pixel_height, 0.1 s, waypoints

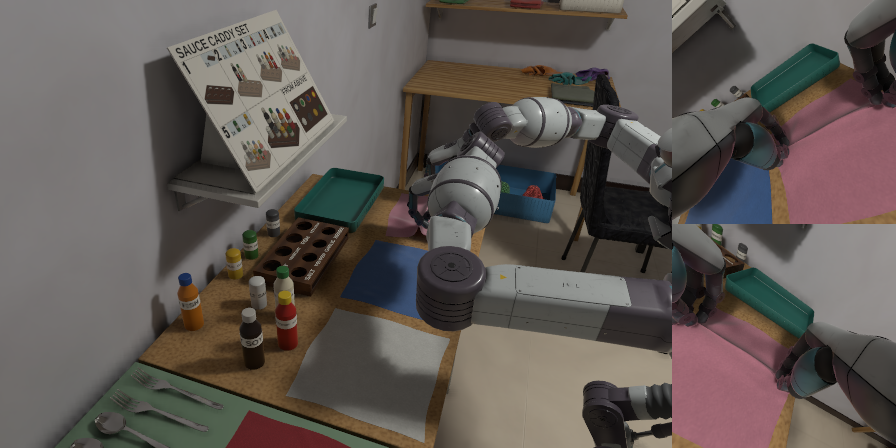R 315 713 1327, 0 100 1, -93 -1 35, 0, tips 20 51 153, 30 65 155, 6 63 154. L 247 715 1150, 1 100 0, 94 -1 -35, 0, tips 24 -66 149, 30 -82 153, 7 -54 151. Base. Camera 768, 0 53 85, 100 0 0

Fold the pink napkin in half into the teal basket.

R439187058499500500501t501506498i500496498m500499500 L425218057500500501500t501487493i499510498m500503499 B500500500
